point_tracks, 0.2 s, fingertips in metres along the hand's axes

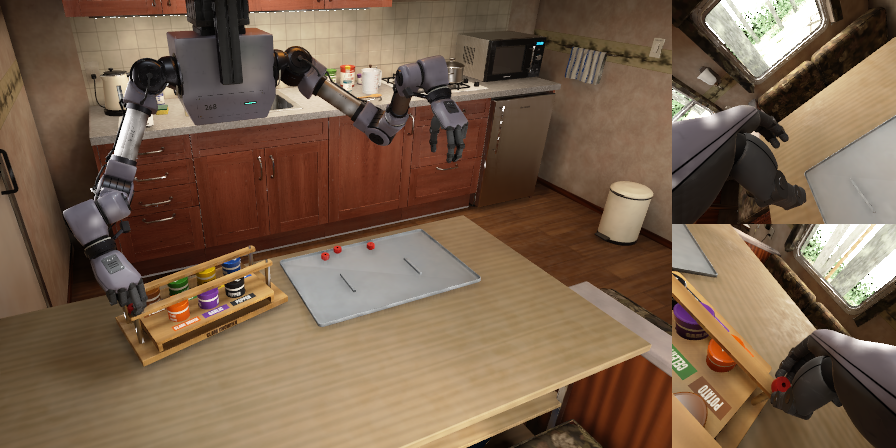R -466 189 1121, -1 88 48, 78 31 -55, 18, tips 15 30 124, 22 62 125, 5 63 125, -12 43 55, -28 40 51. L 290 -195 1321, 0 88 48, -43 -43 79, 66, tips 15 -6 125, 24 -88 125, 5 -87 126, -11 -40 66, -27 -38 59. Base. Camera 1673, 1 -88 -48
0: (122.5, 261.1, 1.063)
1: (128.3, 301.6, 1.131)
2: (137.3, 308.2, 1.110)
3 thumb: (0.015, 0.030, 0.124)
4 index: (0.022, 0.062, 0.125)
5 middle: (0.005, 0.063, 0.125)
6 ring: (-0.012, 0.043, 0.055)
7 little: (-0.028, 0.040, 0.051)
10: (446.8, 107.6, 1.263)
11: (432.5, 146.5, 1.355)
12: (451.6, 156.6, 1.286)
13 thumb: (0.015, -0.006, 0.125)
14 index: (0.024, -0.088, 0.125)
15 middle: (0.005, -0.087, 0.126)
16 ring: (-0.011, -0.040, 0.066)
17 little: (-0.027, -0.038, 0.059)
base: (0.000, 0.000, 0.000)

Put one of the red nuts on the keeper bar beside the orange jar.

0: (122.4, 261.3, 1.064)
1: (132.5, 302.2, 1.131)
2: (133.1, 307.8, 1.113)
3 thumb: (0.018, 0.051, 0.117)
4 index: (0.021, 0.050, 0.121)
5 middle: (0.005, 0.051, 0.120)
7 little: (-0.027, 0.040, 0.051)
10: (446.7, 107.7, 1.263)
11: (432.4, 146.6, 1.355)
12: (451.5, 156.7, 1.287)
13 thumb: (0.015, -0.006, 0.124)
14 index: (0.025, -0.088, 0.125)
15 middle: (0.005, -0.088, 0.125)
16 ring: (-0.012, -0.040, 0.065)
